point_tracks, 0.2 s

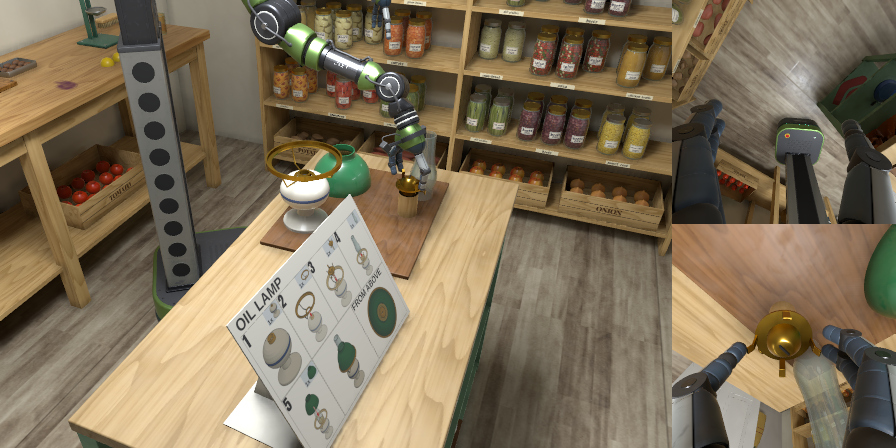R 191 -124 1505, 6 78 62, -55 -49 67, 84, tips 0 -51 145, 12 50 147, -12 50 146. L 171 -717 2131, 4 81 58, 23 56 -80, 126, tips 0 75 145, 12 -74 147, -12 -74 147. Base. Camera 886, 0 -82 -57
0: (409.3, 135.1, 1.430)
1: (421.4, 184.4, 1.470)
2: (396.1, 166.9, 1.540)
3: (0.000, -0.051, 0.145)
4: (0.012, 0.050, 0.147)
5: (-0.012, 0.050, 0.146)
10: (381.8, -5.5, 2.061)
11: (387.6, 34.4, 2.073)
12: (375.7, 22.9, 2.189)
13: (0.000, 0.075, 0.145)
14: (0.012, -0.074, 0.147)
15: (-0.012, -0.074, 0.147)
base: (0.000, 0.000, 0.000)

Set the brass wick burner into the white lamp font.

0: (409.3, 141.8, 1.442)
1: (421.4, 190.5, 1.481)
2: (396.3, 172.9, 1.551)
3: (0.000, -0.051, 0.146)
4: (0.012, 0.050, 0.146)
10: (381.8, -5.5, 2.061)
11: (387.6, 34.3, 2.072)
12: (375.7, 22.9, 2.189)
